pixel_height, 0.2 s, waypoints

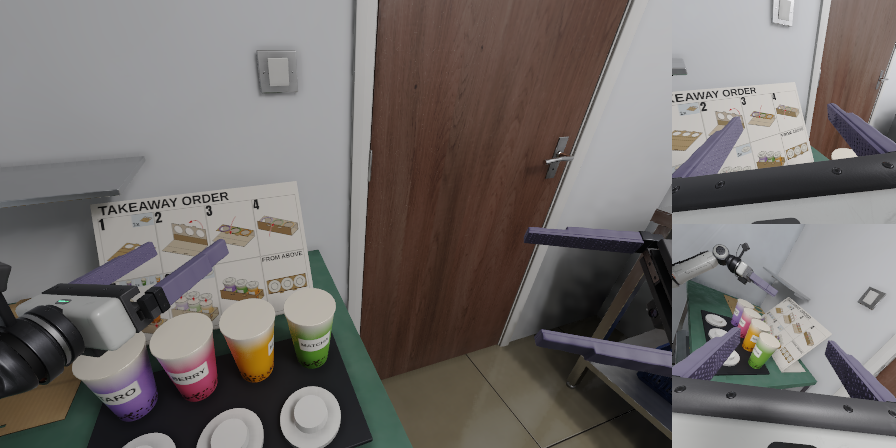R 248 240 286, -95 7 32, 26 -39 88, 128. L -230 256 374, 29 7 95, 94 -21 -27, 128. Base. Head -19 29. Camera 531, 0 49 87, 100 0 0

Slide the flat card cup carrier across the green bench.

R542281290500501500500 L181250275500500500500 B499500550
